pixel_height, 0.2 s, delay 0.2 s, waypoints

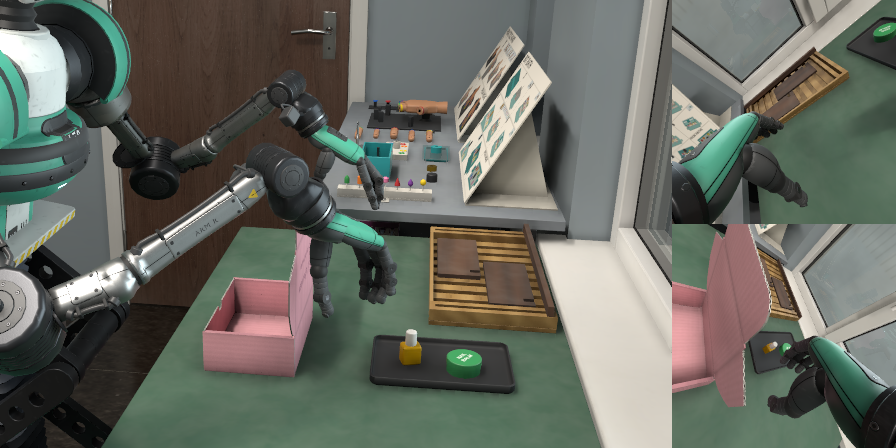R 26 462 1006, 9 99 -5, 76 -3 65, 53, tips 15 13 124, 21 81 126, 4 81 125, -12 80 122, -28 84 110. L 24 472 1445, 0 100 0, -100 0 9, 96, tips 15 12 123, 21 -106 124, 4 -106 125, -13 -107 122, -28 -104 102. Base. Camera 603, 1 34 94, 100 -2 0

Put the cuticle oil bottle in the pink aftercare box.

R380304113495448495486t500512499i500493499m500496500r500497500l500495500 L342200131 B500500500
